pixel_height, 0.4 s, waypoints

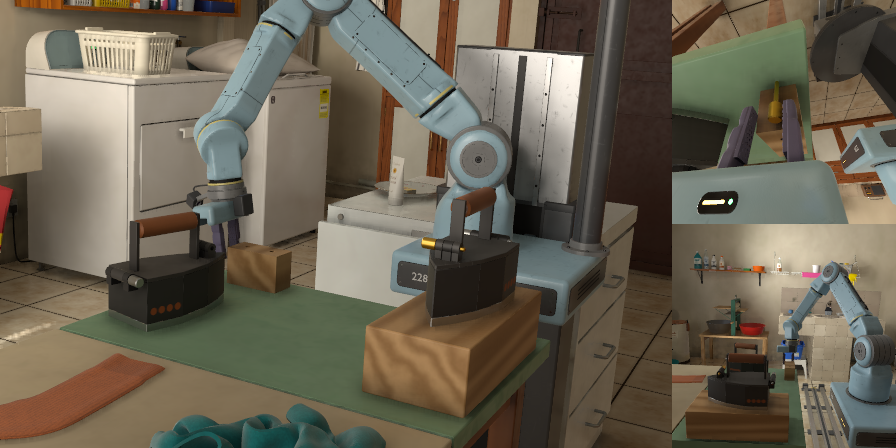R -159 413 1578, 15 99 -7, 48 -1 87, 31. Base. Camera 467, 1 22 97, 100 -6 0

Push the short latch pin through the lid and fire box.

R232247054500500500469 B500500500
